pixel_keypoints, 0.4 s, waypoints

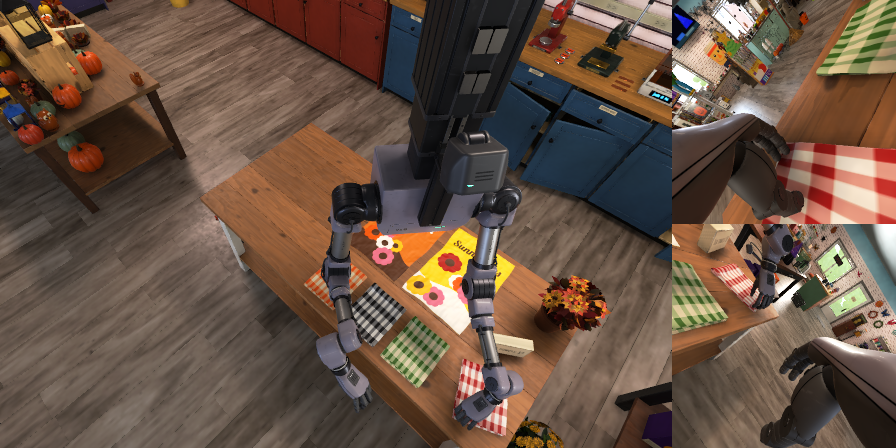R 55 543 1192, -13 73 67, 86 42 -28, 68, tips 15 5 124, 24 88 125, 5 88 125, -14 88 122, -37 88 109. L 476 675 1324, 8 68 73, 91 -34 21, 50, tips 15 -14 124, 23 -79 125, 5 -79 125, -14 -80 122, -35 -80 110. Base. Camera 1494, 0 -56 -83

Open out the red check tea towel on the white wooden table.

R522722500505737499527757501t500500500i500500500m500501500r500500500l500500500 L639759504637771502624781503t500493500i499510500m500508500r501508500l502509500 B500500500
